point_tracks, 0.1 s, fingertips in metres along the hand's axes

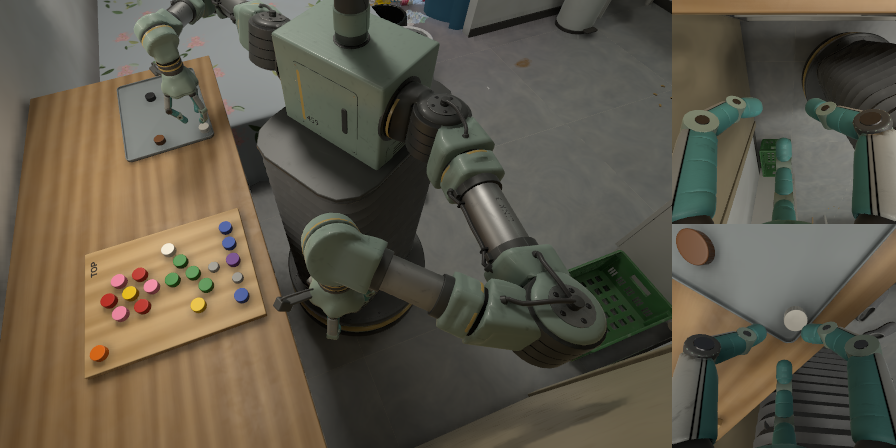R -407 -312 1060, 4 53 85, 89 -40 21, 40, tips 0 -28 147, 24 14 146, -24 14 146. L 6 157 680, 4 53 85, -77 -53 36, 48, tips 0 32 146, 28 -16 147, -27 -16 147. Base. Camera 1574, -4 -53 -85
0: (176.3, 78.1, 0.958)
1: (182.9, 117.8, 1.053)
2: (203.3, 110.7, 1.066)
3 thumb: (0.000, -0.028, 0.147)
4 index: (0.024, 0.014, 0.146)
5 middle: (-0.024, 0.014, 0.146)
10: (336.1, 282.9, 0.578)
11: (324.2, 297.1, 0.692)
12: (352.7, 319.9, 0.667)
13 thumb: (0.000, 0.032, 0.146)
14 index: (0.028, -0.016, 0.147)
15 middle: (-0.027, -0.016, 0.147)
base: (0.000, 0.000, 0.000)

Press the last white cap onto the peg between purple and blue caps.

0: (180.6, 76.9, 0.975)
1: (186.5, 115.5, 1.072)
2: (206.9, 109.5, 1.082)
5 middle: (-0.024, 0.015, 0.146)
10: (336.0, 283.1, 0.578)
11: (324.2, 297.3, 0.692)
12: (352.7, 320.1, 0.667)
13 thumb: (0.000, 0.033, 0.146)
14 index: (0.028, -0.016, 0.146)
15 middle: (-0.028, -0.016, 0.146)
